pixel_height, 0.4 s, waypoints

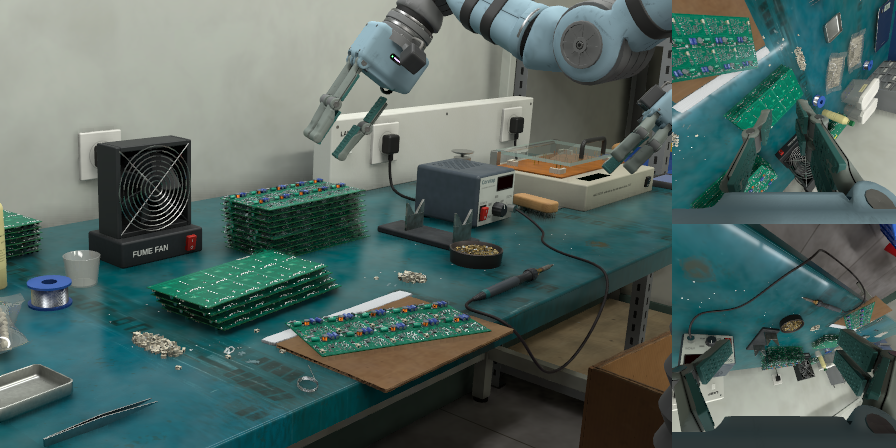R 447 248 1371, -68 73 -10, -14 -26 -96, 120. L 2 173 1092, -54 82 -18, -78 -57 -26, 31. Camera 401, 1 25 97, 100 -4 0

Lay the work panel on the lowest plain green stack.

R612166154500500500500 L329211132
